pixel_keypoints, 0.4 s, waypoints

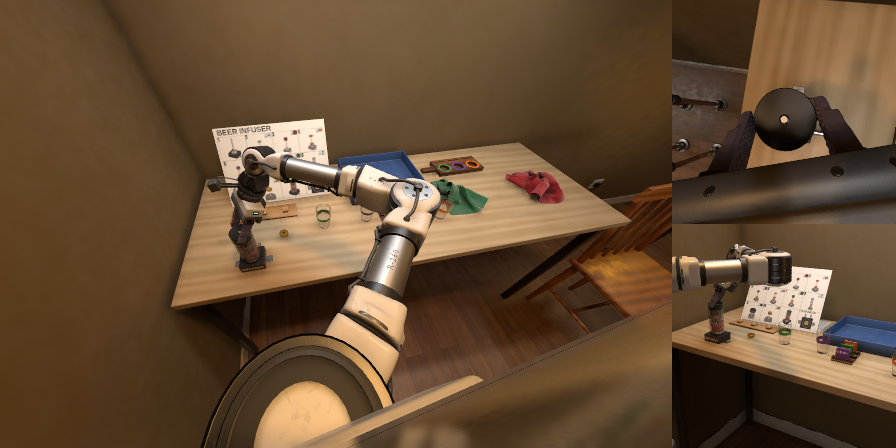R -278 20 640, -44 77 47, -54 -64 55, 59. Camera 660, 0 -66 -75

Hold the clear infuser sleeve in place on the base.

R414460508409528500399495514
